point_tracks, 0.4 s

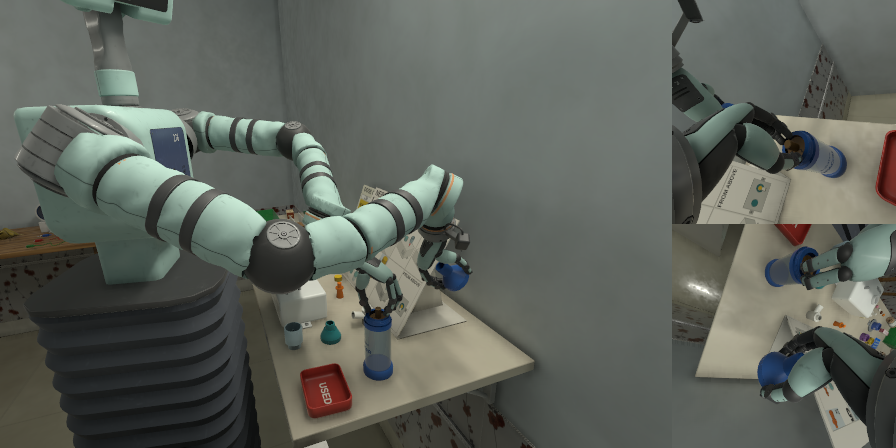R 230 104 675, 75 55 38, -66 52 54, 47, tips 13 9 105, 18 68 105, 3 69 106. L 79 161 656, 4 95 30, -96 -5 29, 23, tips 13 -22 104, 18 -57 105, 3 -57 105. Base. Camera 1403, -4 -95 -30
0: (411.6, 243.7, 0.629)
1: (466.9, 268.3, 0.656)
2: (438.2, 283.2, 0.693)
3: (0.013, 0.009, 0.105)
4: (0.018, 0.068, 0.105)
5: (0.003, 0.069, 0.106)
10: (375.8, 248.9, 0.620)
11: (365.2, 306.2, 0.662)
12: (387.5, 308.9, 0.650)
13: (0.013, -0.022, 0.104)
14: (0.018, -0.057, 0.105)
15: (0.003, -0.057, 0.105)
base: (0.000, 0.000, 0.000)

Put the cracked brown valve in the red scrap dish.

0: (411.6, 243.7, 0.629)
1: (463.7, 270.0, 0.660)
2: (441.2, 281.7, 0.689)
3: (0.015, 0.032, 0.101)
4: (0.017, 0.054, 0.103)
5: (0.003, 0.060, 0.104)
10: (375.8, 248.9, 0.620)
11: (368.3, 306.5, 0.661)
12: (384.4, 308.5, 0.652)
13: (0.013, -0.027, 0.104)
14: (0.018, -0.050, 0.105)
15: (0.003, -0.049, 0.105)
